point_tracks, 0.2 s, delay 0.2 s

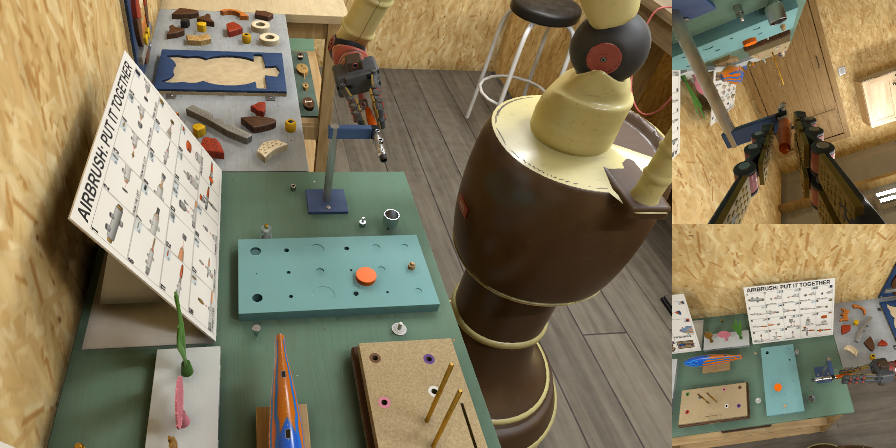R 63 -204 1021, 14 69 -71, 97 -24 -4, 23. Base. Camera 713, 10 -73 -68
0: (357.8, 83.1, 1.106)
1: (357.6, 117.9, 1.022)
2: (379.6, 112.4, 1.020)
base: (0.000, 0.000, 0.000)

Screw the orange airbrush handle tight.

0: (357.8, 83.1, 1.106)
1: (360.6, 115.1, 1.018)
2: (376.4, 115.5, 1.024)
